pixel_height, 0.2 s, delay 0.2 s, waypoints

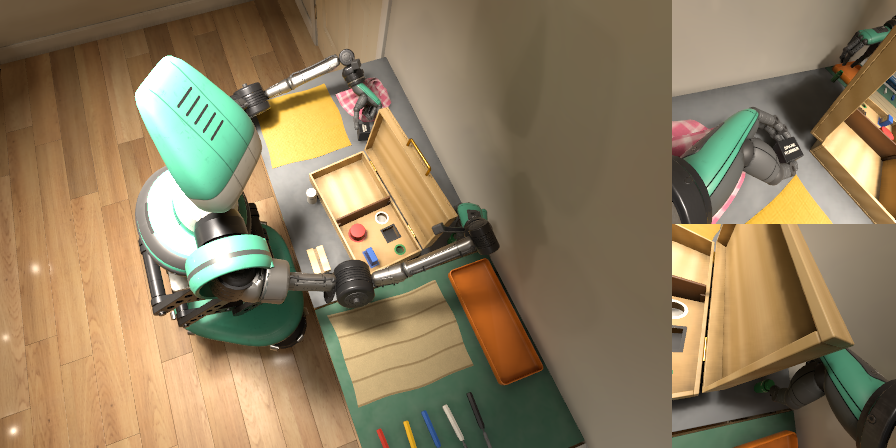R 347 1130 452, 0 100 0, 14 0 99, 40, tips 15 19 124, 24 74 125, 7 74 125, -10 40 66, -22 39 60. L 99 1177 815, -22 55 -81, -97 -22 11, 33, tips 15 -21 124, 23 -70 125, 6 -70 125, -10 -42 56, -22 -42 51. Base. Camera 1230, 0 93 38, 100 0 0

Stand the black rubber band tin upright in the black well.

R456226100500500500499t500500500i500500500r500500500l500500499 L364128048506500498486t501486497i499508498m499508497r500501501l500500500
